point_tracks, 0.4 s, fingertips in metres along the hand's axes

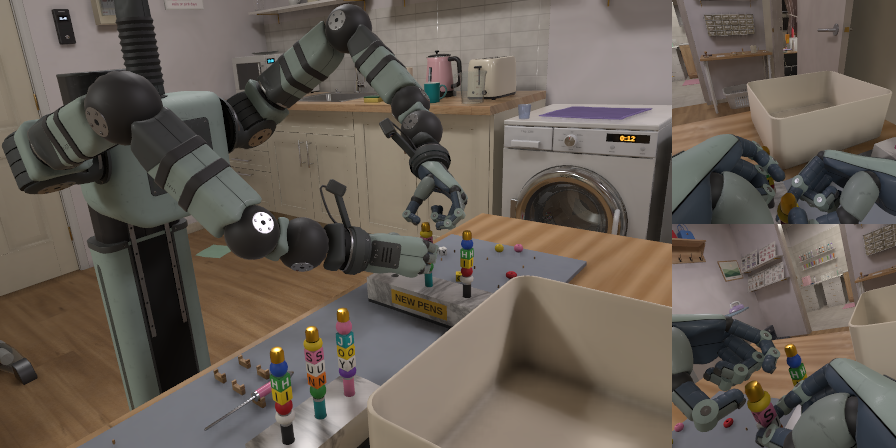R 136 39 773, 57 7 82, 81 12 -58, 3, tips 13 27 104, 14 46 105, 6 38 52, -8 36 47. L 132 7 762, -44 86 -25, -73 -18 66, 17, tips 14 -19 91, 14 -60 91, 6 -36 63, -8 -34 55. Base. Camera 410, -8 -94 -32
0: (386.7, 246.3, 0.675)
1: (419.4, 247.8, 0.780)
2: (433.2, 250.1, 0.767)
3 thumb: (0.013, 0.027, 0.104)
4 index: (0.014, 0.046, 0.105)
5 middle: (0.006, 0.038, 0.052)
6 ring: (-0.008, 0.036, 0.047)
10: (455.9, 159.5, 0.792)
11: (414.5, 225.3, 0.774)
12: (435.6, 230.0, 0.750)
13 thumb: (0.014, -0.019, 0.091)
14 index: (0.014, -0.060, 0.091)
15 middle: (0.006, -0.036, 0.063)
16 ring: (-0.008, -0.034, 0.055)
base: (0.000, 0.000, 0.000)

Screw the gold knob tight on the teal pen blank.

0: (386.5, 246.8, 0.674)
1: (420.2, 248.4, 0.778)
2: (432.3, 250.5, 0.766)
3 thumb: (0.019, 0.066, 0.080)
4 index: (0.022, 0.011, 0.080)
5 middle: (0.005, 0.038, 0.052)
10: (421.6, 161.5, 0.817)
11: (414.1, 231.0, 0.767)
12: (437.1, 230.3, 0.763)
13 thumb: (0.014, -0.020, 0.091)
14 index: (0.013, -0.060, 0.091)
